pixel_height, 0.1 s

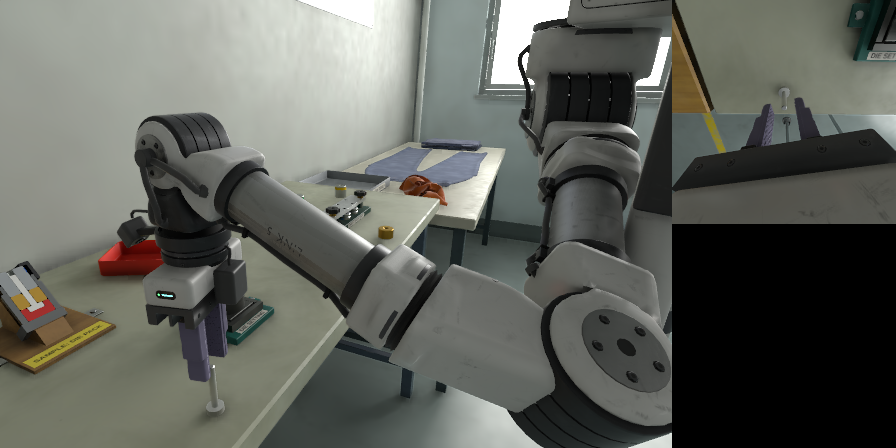R -136 282 368, 0 100 0, 19 0 98, 30. Base. Camera 356, 0 33 95, 100 -1 0

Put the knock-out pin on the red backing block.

R208363065500500500470 B500500500
